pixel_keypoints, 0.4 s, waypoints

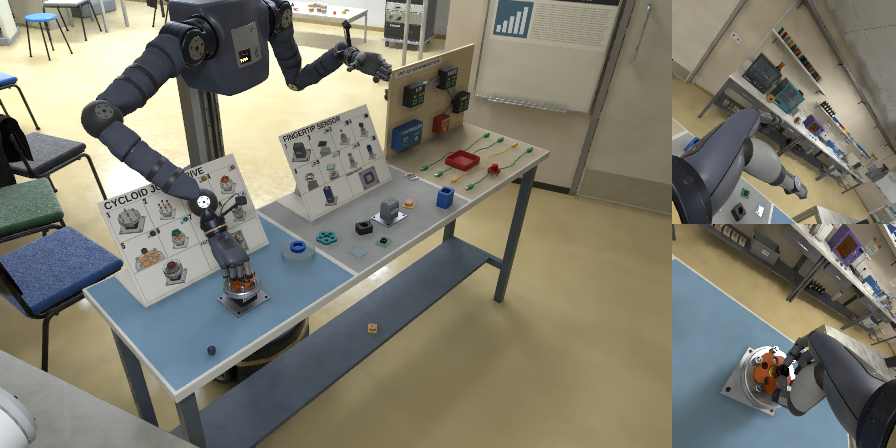R -257 145 1369, -1 83 56, 69 41 -60, 7, tips 18 31 107, 18 62 108, 6 44 64, -10 41 58, -22 41 52. L 102 -489 1627, -13 61 -78, -99 -4 14, 96, tips 15 12 123, 21 -106 124, 4 -106 125, -13 -107 122, -28 -104 102. Base. Camera 963, 1 -83 -56

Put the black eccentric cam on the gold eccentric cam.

R398526501401578499405584503t500502498i501496498m500500500r500500500l500500500 L534248500 B500500500
